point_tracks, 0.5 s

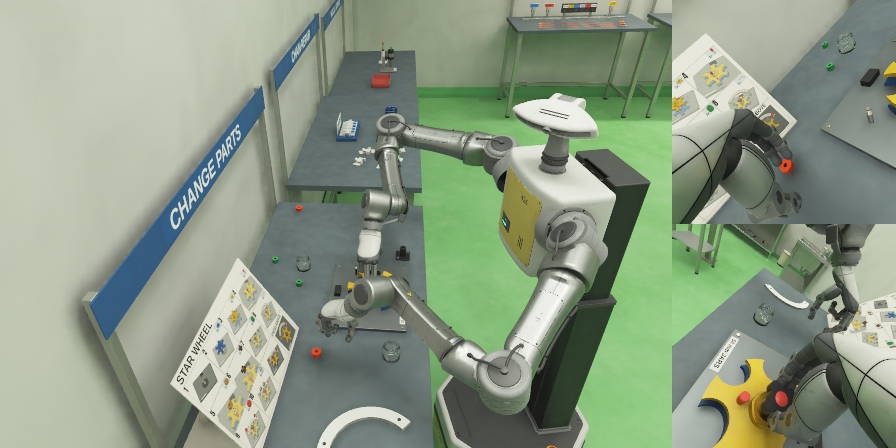R 116 164 1490, 5 82 57, -28 56 -78, 28, tips 15 26 134, 24 68 135, 8 72 135, -10 44 64. L 8 299 1298, 5 83 56, 89 22 -41, 42, tips 14 -22 134, 26 -79 135, 7 -80 135, -11 -43 71. Base. Camera 1070, -5 -83 -56
0: (371.6, 244.7, 1.422)
1: (373.6, 270.3, 1.509)
2: (370.2, 280.1, 1.471)
3: (0.015, 0.026, 0.134)
4: (0.024, 0.068, 0.135)
5: (0.008, 0.072, 0.135)
6: (-0.010, 0.044, 0.064)
10: (335.7, 300.3, 1.231)
11: (348.0, 336.1, 1.285)
12: (328.0, 329.0, 1.310)
13: (0.014, -0.022, 0.134)
14: (0.026, -0.079, 0.135)
15: (0.007, -0.080, 0.135)
16: (-0.011, -0.043, 0.071)
base: (0.000, 0.000, 0.000)

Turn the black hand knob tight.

0: (371.5, 244.1, 1.424)
1: (375.8, 272.7, 1.499)
2: (367.5, 276.8, 1.484)
3: (0.018, 0.065, 0.119)
4: (0.023, 0.051, 0.128)
5: (0.006, 0.050, 0.126)
6: (-0.011, 0.045, 0.061)
10: (335.6, 300.1, 1.231)
11: (348.0, 335.9, 1.286)
12: (328.0, 328.9, 1.311)
14: (0.026, -0.080, 0.136)
15: (0.007, -0.079, 0.135)
16: (-0.011, -0.044, 0.070)
